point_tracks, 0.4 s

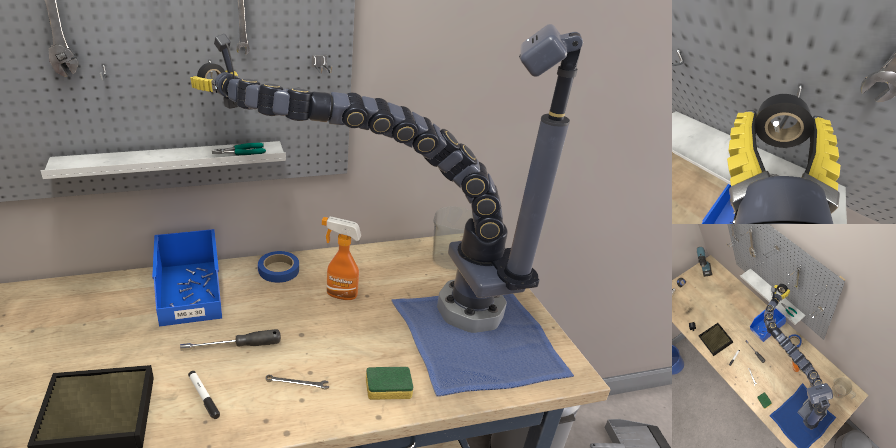R -271 -320 1286, -56 -36 75, 83 -29 48, 56. Camera 972, 3 -84 -53
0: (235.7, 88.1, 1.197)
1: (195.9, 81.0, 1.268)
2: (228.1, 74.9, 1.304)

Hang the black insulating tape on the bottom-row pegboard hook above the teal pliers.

0: (236.1, 94.8, 1.214)
1: (198.7, 84.6, 1.285)
2: (226.3, 79.3, 1.317)
